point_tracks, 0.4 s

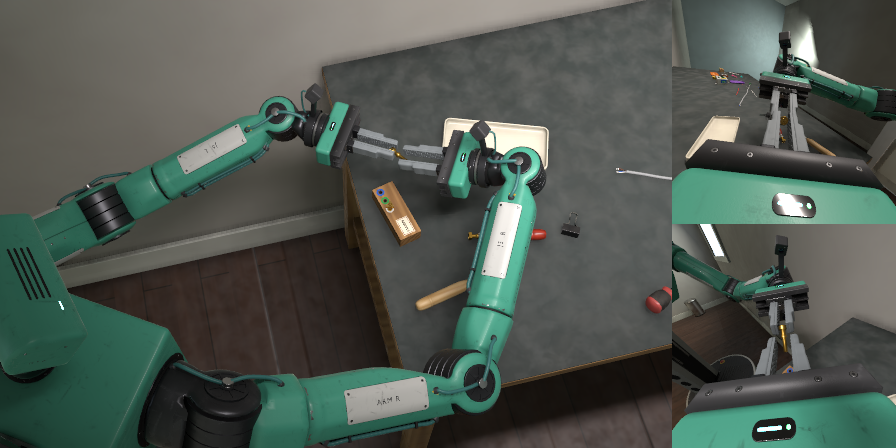R 129 -118 1582, -90 -15 40, 32 -86 40, 20. L 95 -134 1579, 94 28 -19, -34 85 -40, 12. Camera 1560, -3 -43 -90
0: (471.9, 165.1, 1.534)
1: (403.9, 166.1, 1.574)
2: (410.3, 147.7, 1.590)
10: (325.2, 130.7, 1.602)
11: (385.5, 155.5, 1.573)
12: (391.0, 141.0, 1.585)

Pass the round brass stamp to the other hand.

0: (482.8, 167.3, 1.525)
1: (414.3, 168.2, 1.566)
2: (420.8, 149.7, 1.582)
10: (325.1, 130.7, 1.602)
11: (386.5, 152.7, 1.575)
12: (389.9, 143.6, 1.583)
